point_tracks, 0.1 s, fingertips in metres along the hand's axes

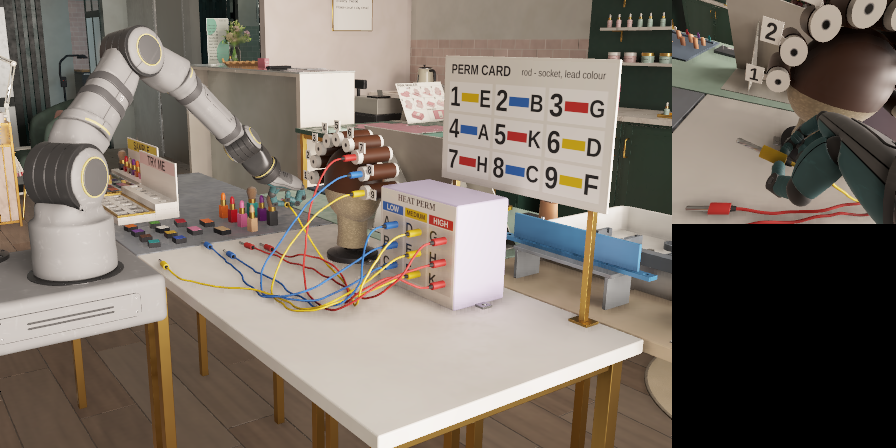R -111 -39 1647, -10 74 66, 98 -4 19, 3, tips 14 27 91, 15 48 92, 6 38 53. Base. Camera 486, 0 -97 -25
0: (289.3, 164.3, 1.568)
1: (281.4, 206.2, 1.645)
2: (291.5, 205.9, 1.649)
3 thumb: (0.014, 0.027, 0.091)
4 index: (0.015, 0.048, 0.092)
5 middle: (0.006, 0.038, 0.053)
base: (0.000, 0.000, 0.000)

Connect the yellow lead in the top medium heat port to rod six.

0: (281.6, 147.5, 1.542)
1: (280.8, 190.6, 1.623)
2: (289.6, 190.6, 1.622)
3 thumb: (0.015, 0.034, 0.088)
4 index: (0.016, 0.042, 0.089)
